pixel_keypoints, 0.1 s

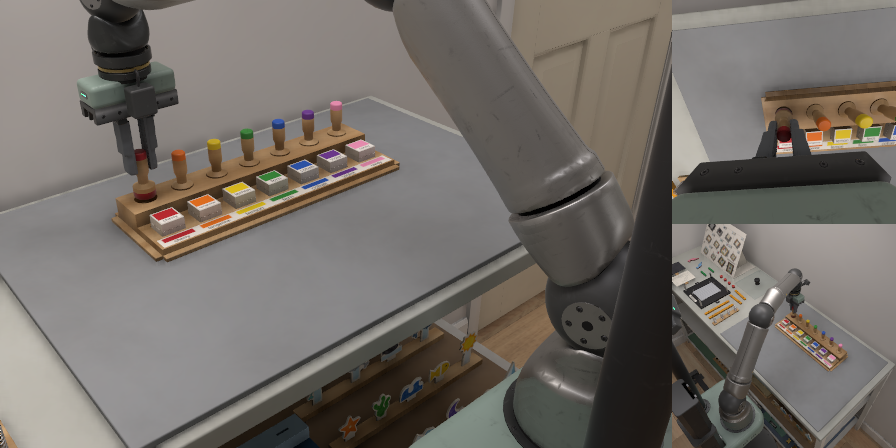R -259 -83 953, 1 86 51, 77 -33 54, 17. Camera 1371, -1 -86 -51

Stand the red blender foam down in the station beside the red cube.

R291282503296417506315407501
